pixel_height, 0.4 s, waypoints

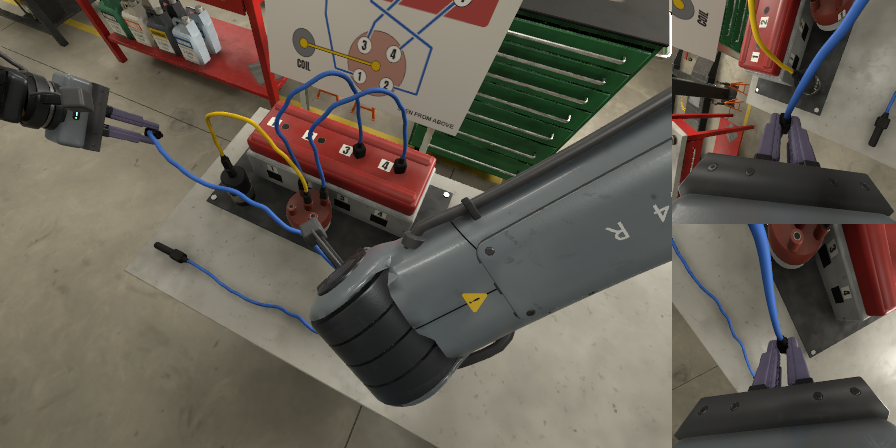R 28 472 127, 1 95 32, 65 -25 72, 14. L -329 392 370, 46 80 39, -26 54 -80, 15. Base. Head -10 64. Camera 636, 0 90 44, 100 0 0

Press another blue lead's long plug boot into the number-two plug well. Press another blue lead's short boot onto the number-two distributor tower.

R316254193525517533486 L157090291462500468485 B500500500 E499500
